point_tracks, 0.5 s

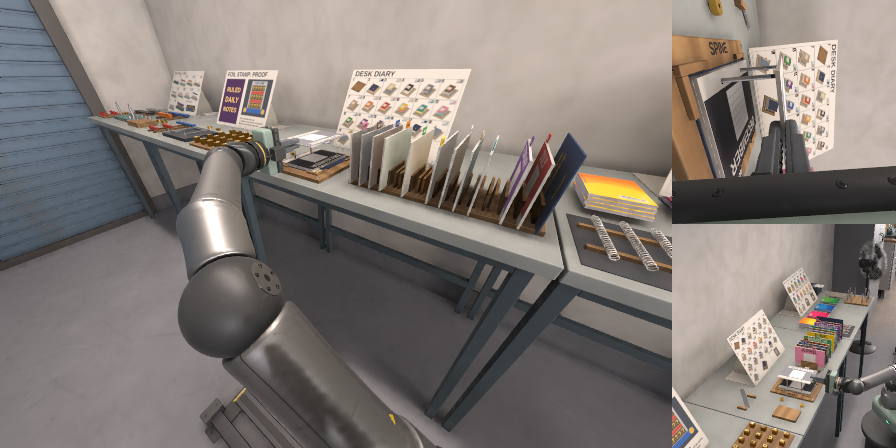R -120 -233 647, 57 -46 68, 0 -83 -56, 3. Base. Head -9 34. Camera 256, 0 -83 -56
0: (260.2, 152.6, 0.565)
1: (293.8, 146.5, 0.653)
2: (292.9, 138.3, 0.641)
base: (0.000, 0.000, 0.000)
head: (-0.151, 0.594)

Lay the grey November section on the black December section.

0: (261.4, 160.1, 0.576)
1: (294.2, 152.6, 0.663)
2: (293.5, 145.6, 0.652)
